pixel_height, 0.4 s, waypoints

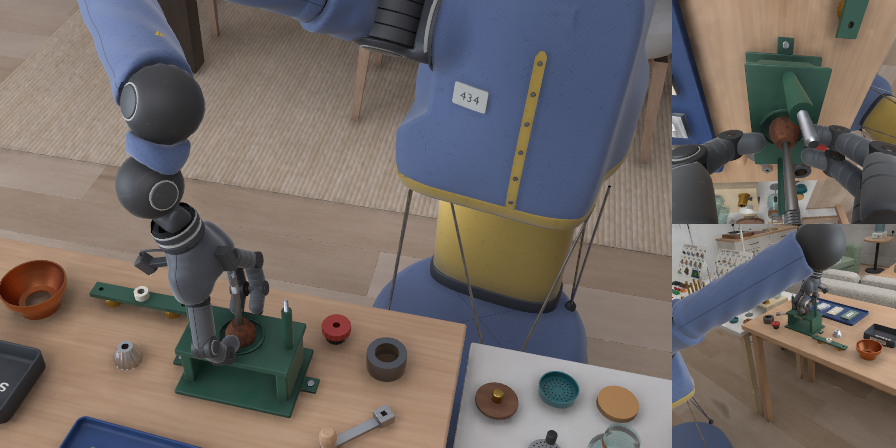R -131 826 709, 32 95 0, 24 -8 97, 42, tips 0 -33 158, 15 32 160, -15 32 160. Camera 925, 0 67 74, 100 0 0

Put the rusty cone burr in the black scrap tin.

R242333089500500499499t500500500i500500500m500500500
